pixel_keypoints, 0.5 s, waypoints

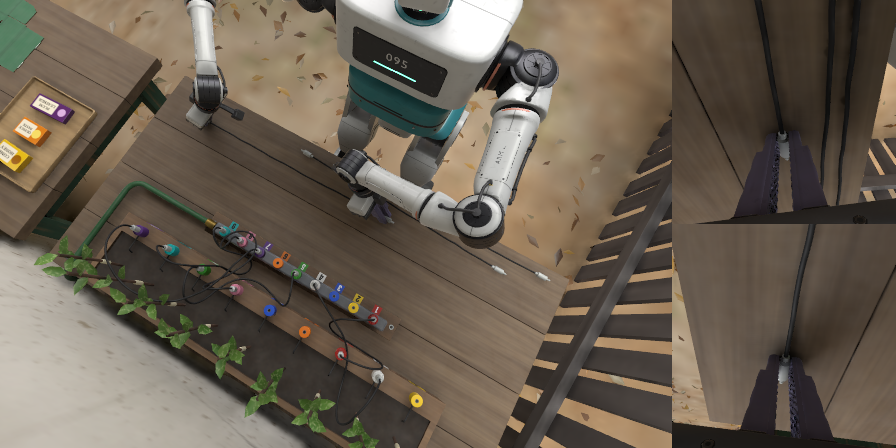R -397 -320 1141, -35 1 94, -51 84 -20, 11. L 137 -21 1058, 38 42 82, 50 -84 20, 11. Base. Camera 1040, -2 -24 -97

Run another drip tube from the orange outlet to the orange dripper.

R363316360377352376371359376 L539466307536491343532503341 B500500500
